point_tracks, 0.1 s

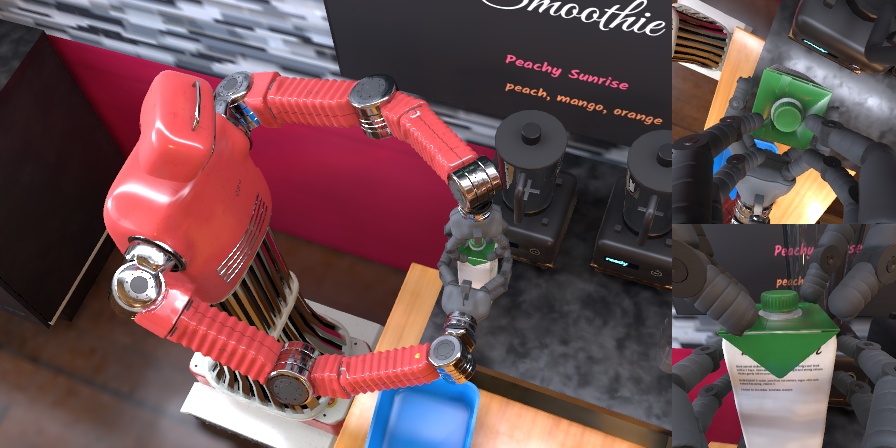R 284 62 1757, 29 -80 52, 95 17 -27, 92, tips 19 -54 147, 18 54 147, -18 54 147, -18 -54 147. L 269 46 1689, 15 49 86, 99 -8 -13, 36, tips 18 26 146, 18 -26 146, -18 -25 147, -18 26 147. Camera 1757, -15 -49 -86
0: (464.4, 305.3, 1.695)
1: (449.7, 249.1, 1.772)
2: (505.6, 259.4, 1.742)
3: (0.019, -0.054, 0.147)
4: (0.018, 0.054, 0.147)
5: (-0.018, 0.054, 0.147)
6: (-0.018, -0.054, 0.147)
10: (474.8, 215.8, 1.586)
11: (490.4, 246.0, 1.685)
12: (461.0, 248.1, 1.692)
13: (0.018, 0.026, 0.146)
14: (0.018, -0.026, 0.146)
15: (-0.018, -0.025, 0.147)
16: (-0.018, 0.026, 0.147)

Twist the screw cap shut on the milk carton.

0: (461.3, 316.6, 1.682)
1: (446.6, 259.4, 1.760)
2: (502.9, 270.0, 1.730)
4: (0.018, 0.055, 0.147)
5: (-0.018, 0.054, 0.146)
10: (471.8, 209.4, 1.572)
11: (487.6, 240.2, 1.671)
12: (458.2, 242.4, 1.678)
14: (0.018, -0.026, 0.147)
15: (-0.018, -0.026, 0.147)
